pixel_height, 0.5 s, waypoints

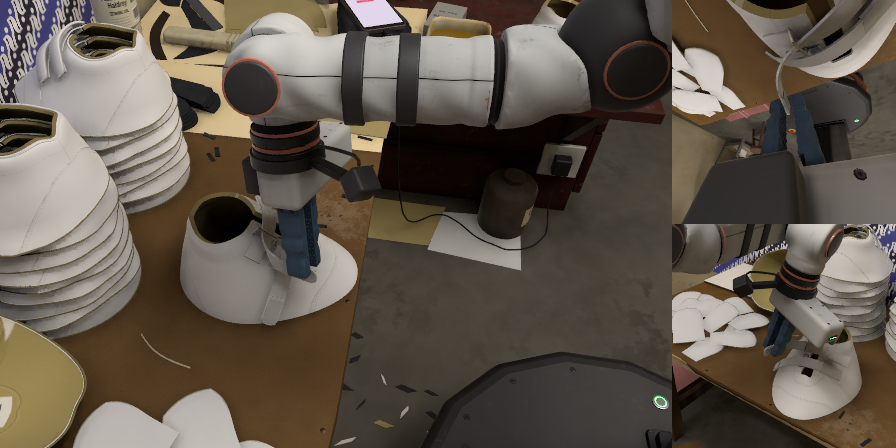R -30 476 408, 9 95 -29, 41 23 88, 12. Camera 571, 1 72 70, 100 -1 0

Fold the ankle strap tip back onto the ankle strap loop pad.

R310224125512474533504
